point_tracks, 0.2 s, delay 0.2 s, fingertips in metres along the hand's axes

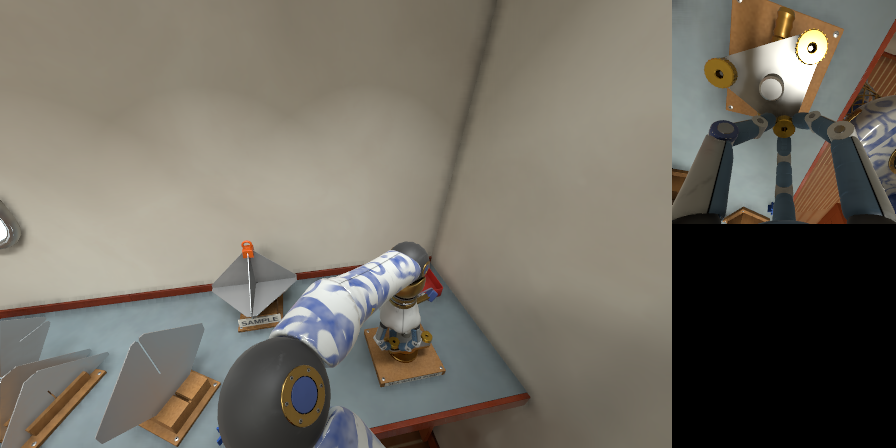R 140 282 613, 2 84 54, -6 54 -84, 23, tips 0 -19 147, 17 10 147, -16 10 147. Base. Camera 669, 0 -84 -54
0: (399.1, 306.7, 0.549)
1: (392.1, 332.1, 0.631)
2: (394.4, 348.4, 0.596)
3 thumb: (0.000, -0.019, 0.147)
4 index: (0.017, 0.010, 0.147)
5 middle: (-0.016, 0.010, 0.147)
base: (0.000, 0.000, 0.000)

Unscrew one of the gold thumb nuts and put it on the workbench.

0: (399.0, 307.1, 0.550)
1: (392.5, 335.7, 0.624)
2: (393.8, 345.0, 0.604)
3 thumb: (0.000, 0.000, 0.136)
4 index: (-0.007, -0.004, 0.130)
5 middle: (0.007, -0.004, 0.131)
